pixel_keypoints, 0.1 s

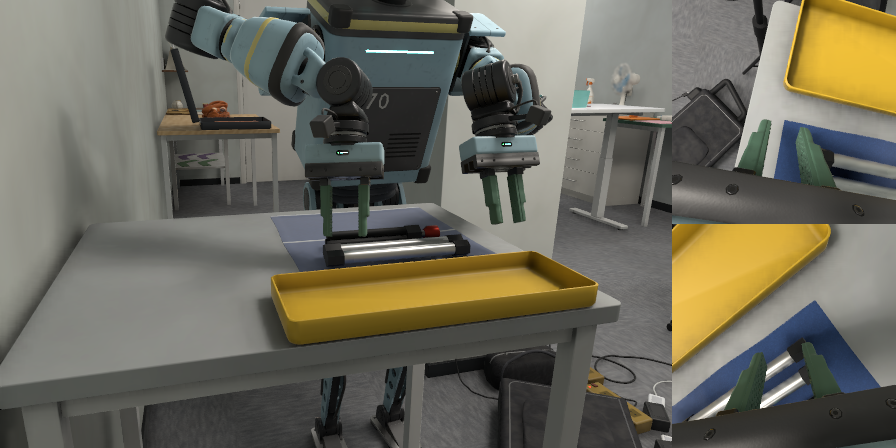R 13 6 748, 0 100 -5, -99 1 16, 40. L 265 -13 795, 10 99 -12, -96 7 -27, 29. Base. Camera 275, 1 -96 -28

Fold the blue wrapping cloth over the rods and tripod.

R498386486521508487480510475 L649378489646492488674489488 B500500500
